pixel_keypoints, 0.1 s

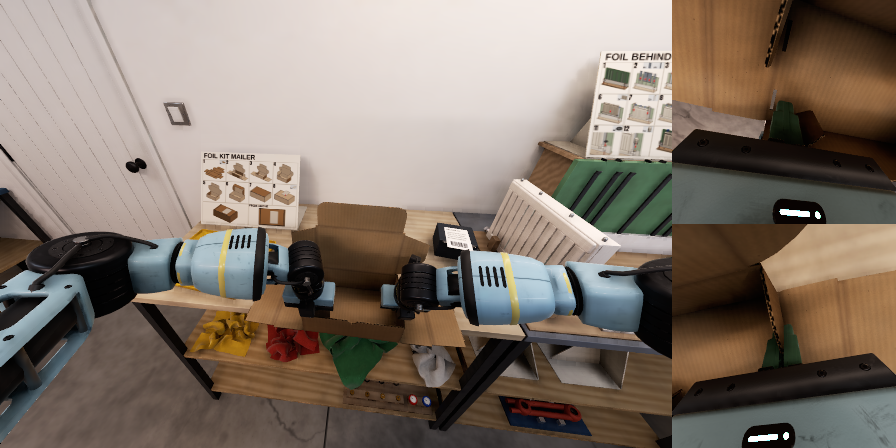R 165 224 610, 2 51 86, 100 7 -7, 2. L -58 233 575, 1 74 67, 99 6 -9, 0. Base. Head 5 35. Camera 1401, 0 -82 -57

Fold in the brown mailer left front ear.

R570611511557624509562625510 L479609466 B500500500
